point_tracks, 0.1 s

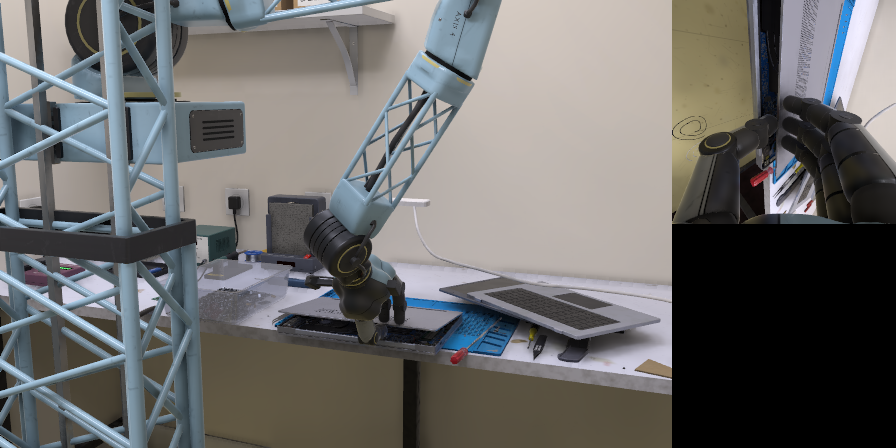R 85 175 1310, 30 53 79, 25 -85 47, 4, tips 0 -20 175, 30 7 176, 0 7 178, -30 7 177. Camera 458, -1 -98 -17
0: (363.5, 288.1, 1.215)
1: (379.4, 323.5, 1.304)
2: (382.2, 311.9, 1.315)
3: (0.000, -0.020, 0.175)
4: (0.030, 0.007, 0.176)
5: (0.000, 0.007, 0.178)
6: (-0.030, 0.007, 0.177)

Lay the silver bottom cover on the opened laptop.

0: (363.2, 288.3, 1.213)
1: (379.2, 323.0, 1.303)
2: (381.6, 313.2, 1.313)
3: (0.000, -0.009, 0.171)
4: (0.030, 0.003, 0.175)
5: (0.000, -0.002, 0.174)
6: (-0.030, 0.003, 0.175)
